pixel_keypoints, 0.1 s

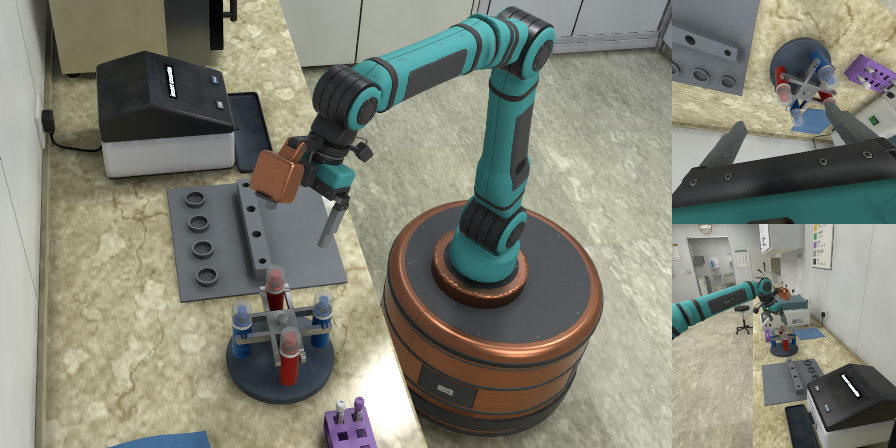R -62 -5 1395, -35 85 40, 74 52 -44, 110. Camera 1225, 8 -71 -70

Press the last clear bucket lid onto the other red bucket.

R486399502435464502491524502
